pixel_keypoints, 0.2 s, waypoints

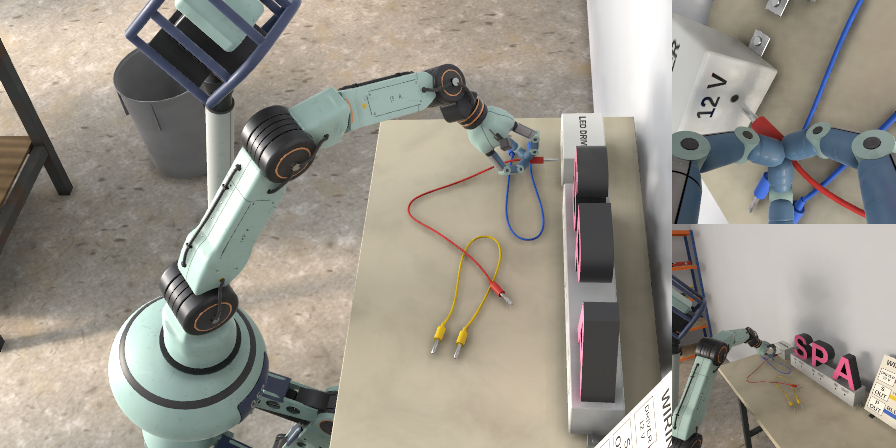R 377 -125 1864, 74 52 43, -66 42 63, 1, tips 0 -8 130, 9 2 134, -8 2 133. Base. Camera 2227, -14 -67 -73

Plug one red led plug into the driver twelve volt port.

R653353500697402500691407498t500506495i483493486m517493486 B500500500
